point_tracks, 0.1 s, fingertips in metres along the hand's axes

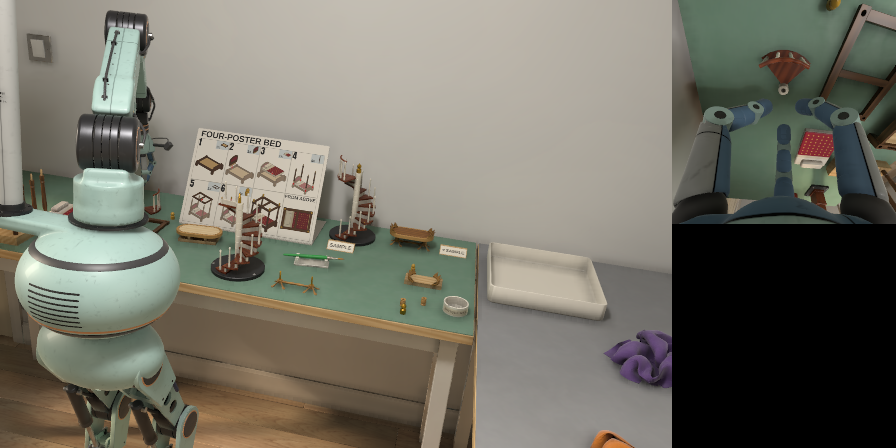R -612 -140 1985, -8 92 38, -49 30 -82, 31, tips 0 -24 146, 20 12 147, -20 11 147. Base. Camera 795, 8 -92 -39
0: (138.1, 141.0, 1.939)
1: (145.4, 176.3, 2.006)
2: (133.3, 180.1, 1.964)
3 thumb: (0.000, -0.024, 0.146)
4 index: (0.020, 0.012, 0.147)
5 middle: (-0.020, 0.011, 0.147)
base: (0.000, 0.000, 0.000)

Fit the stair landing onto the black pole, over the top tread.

0: (138.2, 145.1, 1.945)
1: (145.5, 180.0, 2.012)
2: (133.4, 184.0, 1.970)
